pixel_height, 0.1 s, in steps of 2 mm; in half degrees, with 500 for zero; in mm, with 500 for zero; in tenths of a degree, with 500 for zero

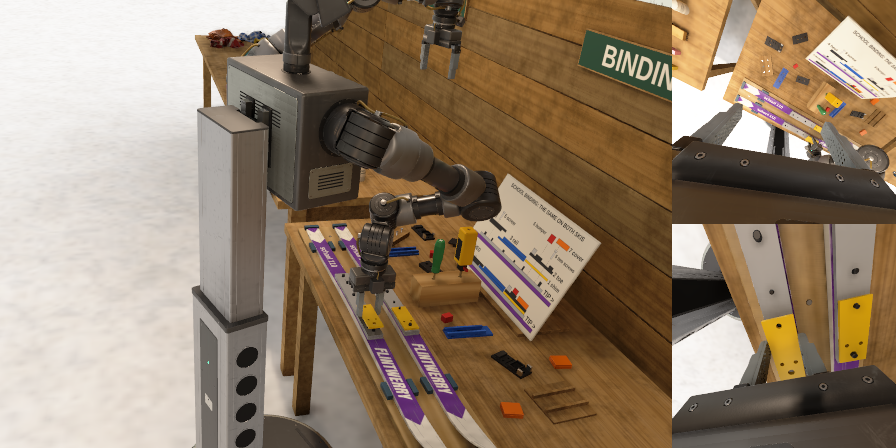R 158 937 1424, 0 100 0, 96 0 28, 39. L 329 406 1906, 0 100 0, 57 0 -82, 110. Base. Camera 1836, 3 44 90, 100 -8 0

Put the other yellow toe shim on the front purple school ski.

R368310448500500500492 L436069715 B500500500
